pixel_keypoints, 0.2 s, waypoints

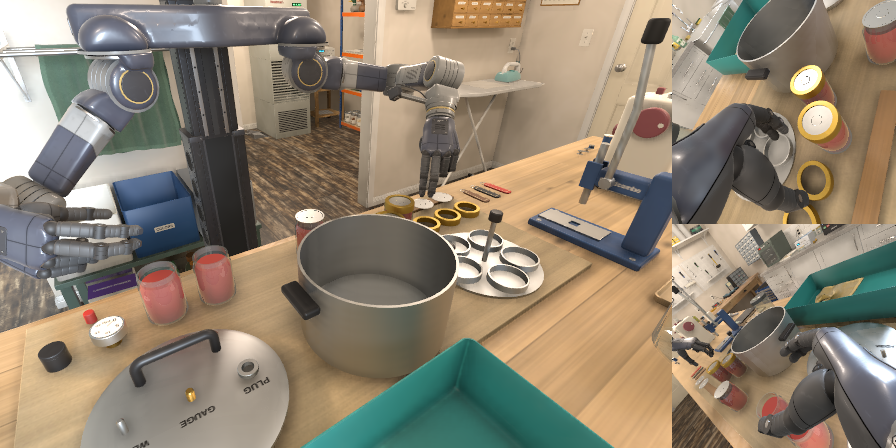R -299 2 482, 62 -5 79, 75 33 -57, 79, tips 15 0 125, 24 94 126, 6 94 125, -10 40 66, -21 39 60. L 199 -92 790, -1 86 51, 17 -50 85, 74, tips 15 -2 125, 24 -91 126, 6 -91 125, -10 -40 66, -21 -39 59. Base. Camera 450, 0 -86 -50

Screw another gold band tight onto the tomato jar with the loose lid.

R159509500267484498294518503t500500500i500500500m500500500r500500500l500500500 L600386539591449530593475541t500500500i500500500l499500499 B500500500
